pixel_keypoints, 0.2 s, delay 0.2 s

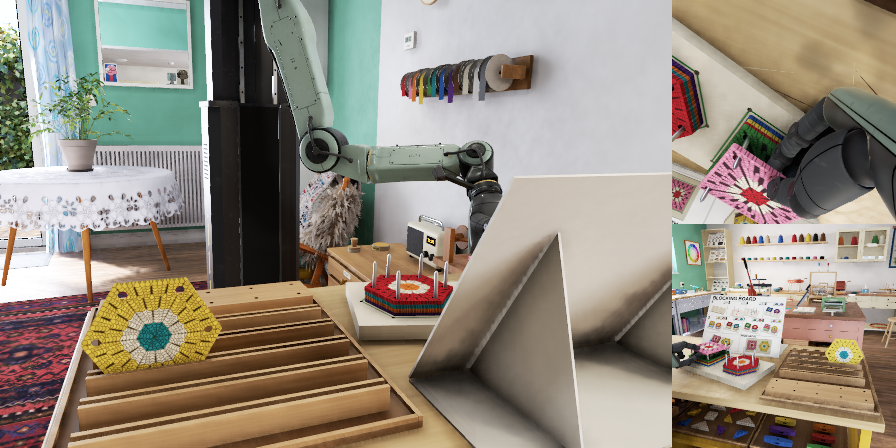R 293 59 844, 7 33 -94, 0 94 33, 1, tips 20 45 148, 30 65 150, 8 65 150, -14 51 67. Camera 304, 2 -98 -20

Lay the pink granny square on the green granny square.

R643502489666543494663562501t500499500i500501500m500501500r500499501
